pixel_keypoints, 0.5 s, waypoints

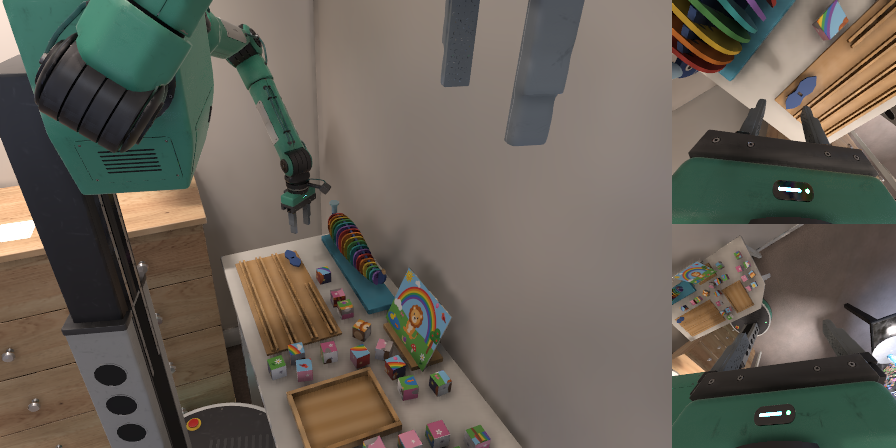R 97 -85 309, 2 86 52, 11 51 -85, 110. L -109 3 1477, 2 86 51, -56 43 -70, 52. Base. Camera 889, -2 -86 -52

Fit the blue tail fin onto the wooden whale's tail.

R682073500616266500694353501 L452482506444538512465527499 B500500500
